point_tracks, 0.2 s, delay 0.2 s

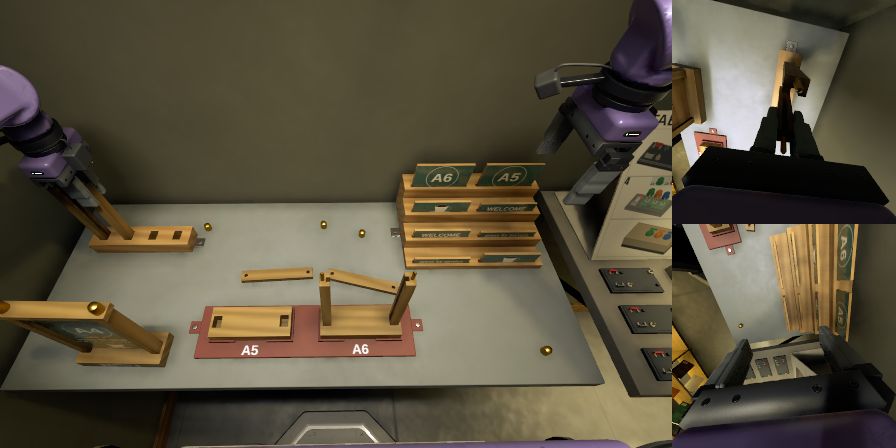R 339 -80 492, 0 58 82, -1 -82 58, 94. L -468 -56 629, 0 58 81, -1 -81 58, 21. Head -1 54. Camera 656, 0 -58 -81
0: (617.6, 98.4, 0.394)
1: (578.2, 199.0, 0.459)
2: (546.8, 143.8, 0.525)
10: (46.0, 145.1, 0.532)
11: (95.1, 185.6, 0.641)
12: (86.0, 202.1, 0.617)
head: (-0.016, 0.951)

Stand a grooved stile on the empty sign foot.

0: (617.6, 98.3, 0.394)
1: (578.1, 198.9, 0.459)
2: (546.9, 143.7, 0.525)
10: (27.9, 125.5, 0.501)
11: (80.3, 175.8, 0.604)
12: (75.4, 183.9, 0.592)
